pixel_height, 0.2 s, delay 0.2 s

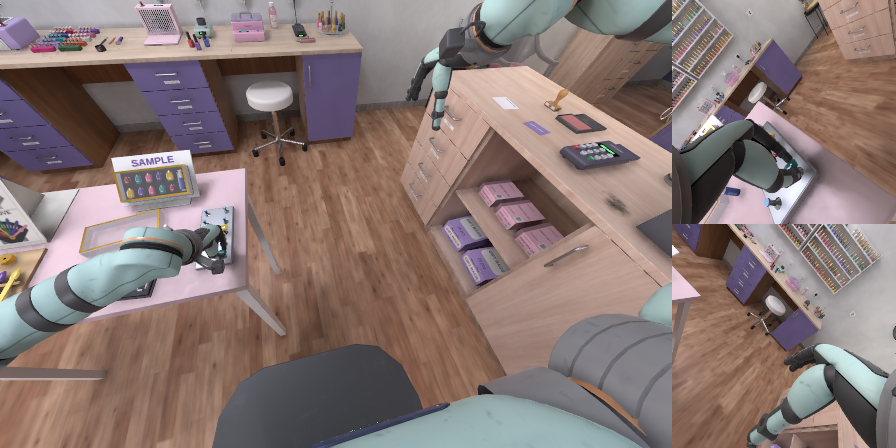R 163 205 396, 0 100 0, -23 0 97, 81, tips 13 -10 103, 18 89 104, 3 90 105. L -255 488 252, 0 100 0, 4 0 -100, 4, tips 13 -27 104, 13 -50 106, 5 -37 62. Base. Camera 528, 3 82 57, 100 -4 0

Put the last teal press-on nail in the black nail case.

R422108323 L218247057500500500496t500496499i501505499m500500496 B500500500
